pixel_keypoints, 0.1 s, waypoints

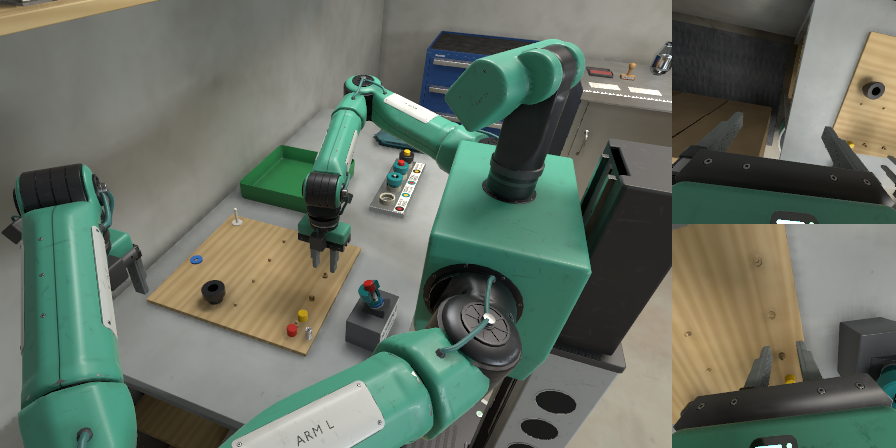R -27 96 996, -1 80 60, 92 24 -31, 34. L -335 134 625, -3 80 60, 35 -56 75, 110. Camera 767, 2 -80 -60

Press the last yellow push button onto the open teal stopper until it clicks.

R480510474471566476491576475 L250540501307588500242681500
